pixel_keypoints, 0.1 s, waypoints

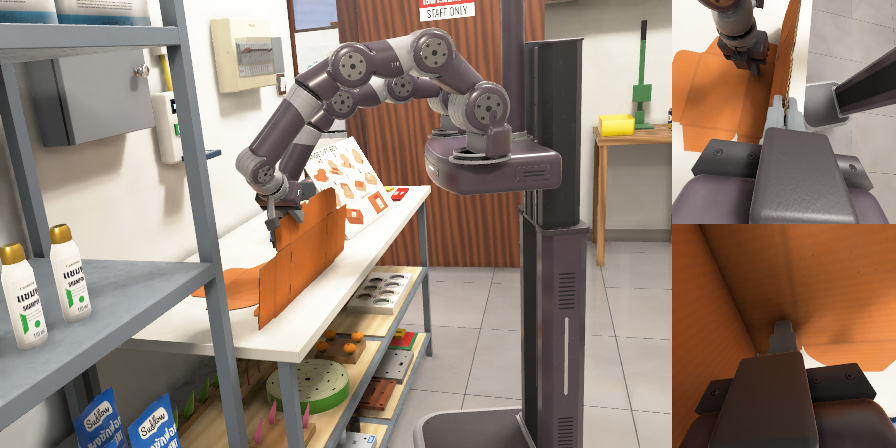R -99 123 1635, 21 95 22, -91 11 39, 0. L -92 -19 1424, 32 45 84, 94 0 -35, 7. Base. Camera 1339, -9 -96 -27

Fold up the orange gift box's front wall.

R453506501467569501460570501 L435448503461486503454486501 B500500500
